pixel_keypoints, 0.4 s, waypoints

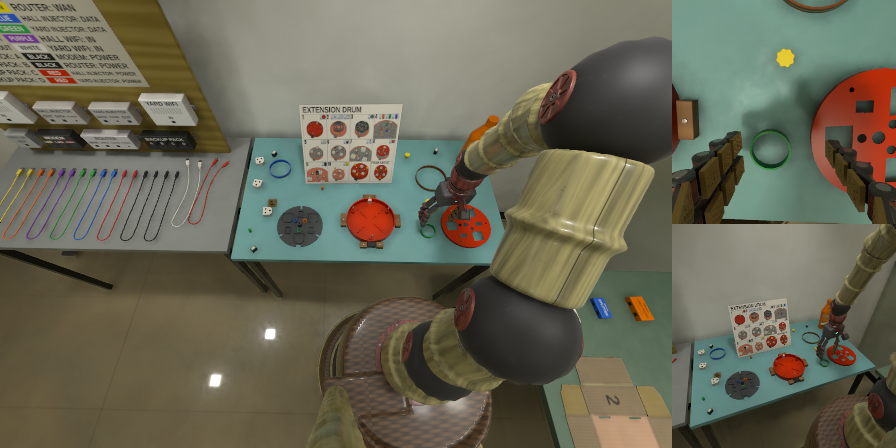R 331 -18 900, 0 45 89, 100 -7 3, 84. Base. Camera 856, 0 -45 -89

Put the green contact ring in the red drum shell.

R606473511581502510606499510 B500500500
